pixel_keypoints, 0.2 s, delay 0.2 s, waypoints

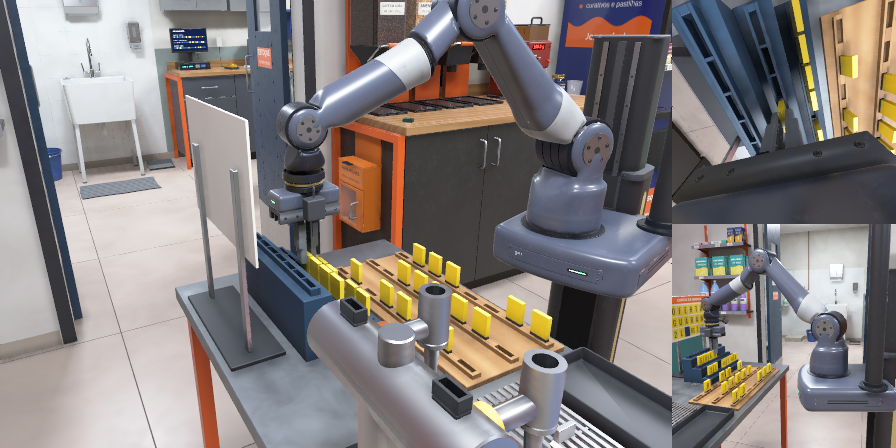R -51 54 907, 1 94 35, 87 -18 45, 7. Base. Camera 1281, -1 -94 -35

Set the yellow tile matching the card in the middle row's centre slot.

R467446499459548497480541503 B500500500
